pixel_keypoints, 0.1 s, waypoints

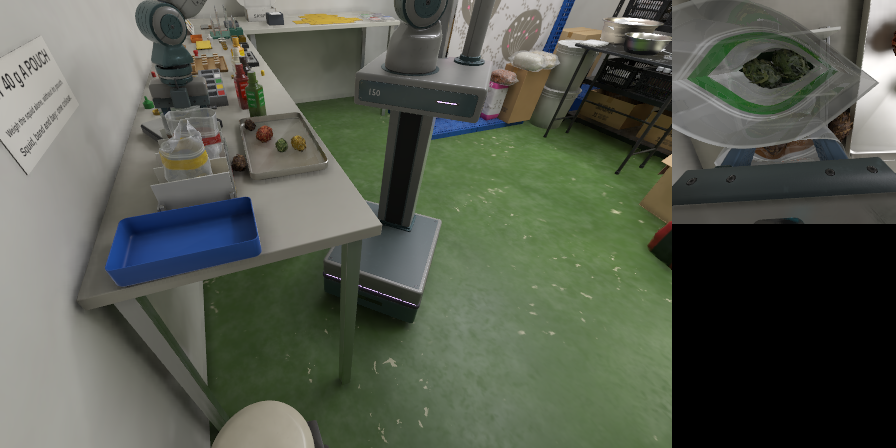R -345 -216 734, -4 76 65, 94 -19 28, 62. Base. Camera 1236, 0 -75 -66

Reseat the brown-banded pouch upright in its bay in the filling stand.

R343292509337372508376366510 B500500500
